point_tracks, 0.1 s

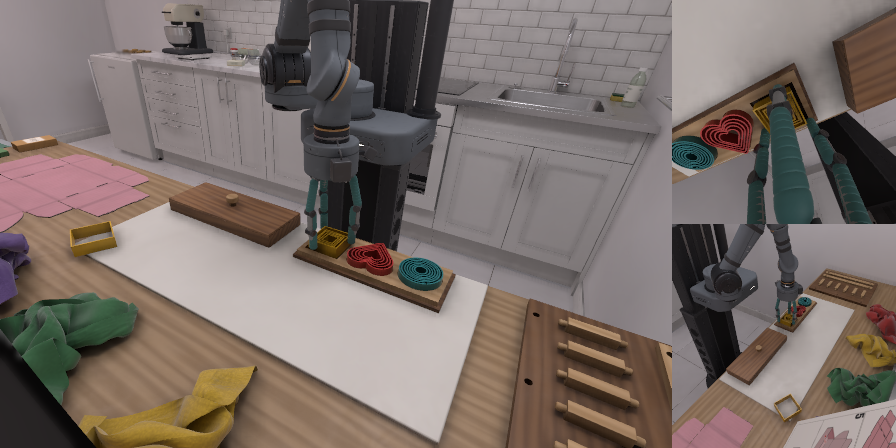R -13 21 741, -3 87 49, -97 -14 19, 75. Camera 437, 4 -86 -50
0: (329.8, 178.9, 0.682)
1: (351.5, 236.8, 0.732)
2: (306.4, 230.1, 0.751)

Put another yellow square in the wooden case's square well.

0: (329.6, 180.8, 0.685)
1: (353.8, 238.8, 0.733)
2: (304.1, 231.5, 0.754)
